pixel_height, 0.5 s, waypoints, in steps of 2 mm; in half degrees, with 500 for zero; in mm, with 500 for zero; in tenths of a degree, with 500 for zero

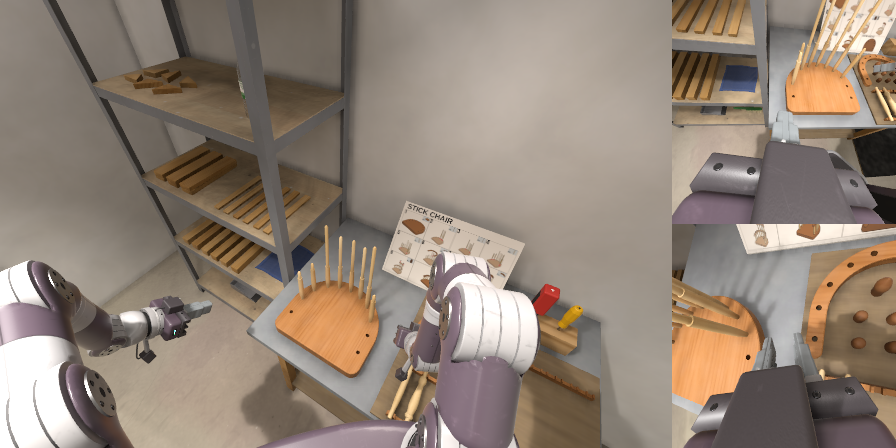R 215 874 444, 2 76 66, 95 19 -24, 28. L -341 700 423, 53 57 63, 75 3 -66, 0. Base. Camera 1775, 0 69 73, 100 0 0

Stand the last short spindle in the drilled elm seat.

R410357434438522510500 L205306537500500500501 B500500500
